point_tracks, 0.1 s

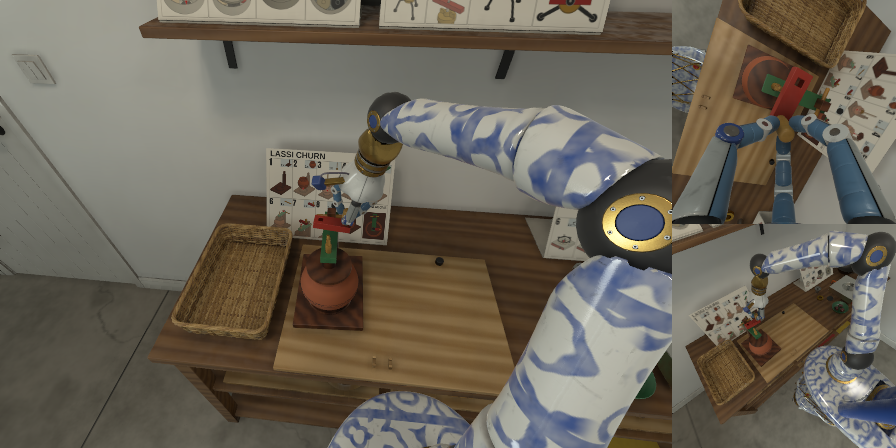R 25 -22 677, -24 55 80, 19 -79 59, 14, tips 0 -14 147, 13 8 147, -14 7 148. Base. Camera 826, 0 -70 -71
0: (363.8, 175.5, 0.581)
1: (345.1, 219.0, 0.667)
2: (347.8, 206.7, 0.687)
3: (0.000, -0.014, 0.147)
4: (0.013, 0.008, 0.147)
5: (-0.014, 0.007, 0.148)
base: (0.000, 0.000, 0.000)

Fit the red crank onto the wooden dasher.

0: (368.3, 171.7, 0.596)
1: (350.0, 212.0, 0.687)
2: (351.4, 205.0, 0.699)
3: (0.000, -0.005, 0.142)
4: (-0.001, 0.002, 0.140)
5: (0.001, -0.001, 0.139)
